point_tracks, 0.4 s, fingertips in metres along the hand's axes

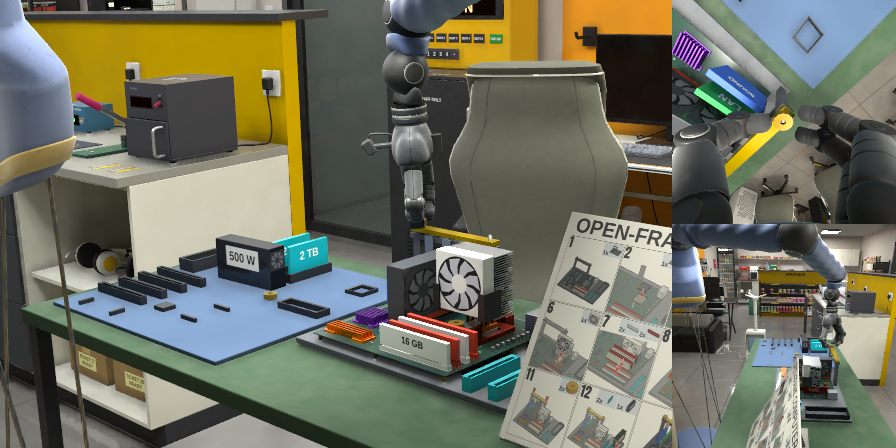R 145 -2 1802, 11 96 27, 13 -29 95, 28, tips 0 -26 159, 15 25 160, -15 25 160. Base. Camera 577, -4 -97 -24
0: (412.4, 154.0, 1.769)
1: (417.9, 225.6, 1.779)
2: (419.3, 217.7, 1.825)
3 thumb: (0.000, -0.026, 0.159)
4 index: (0.015, 0.025, 0.160)
5 middle: (-0.015, 0.025, 0.160)
base: (0.000, 0.000, 0.000)

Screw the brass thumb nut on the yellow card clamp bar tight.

0: (404.7, 155.3, 1.768)
1: (415.6, 226.1, 1.781)
2: (422.9, 216.2, 1.824)
3 thumb: (0.000, -0.027, 0.159)
5 middle: (-0.015, 0.024, 0.160)
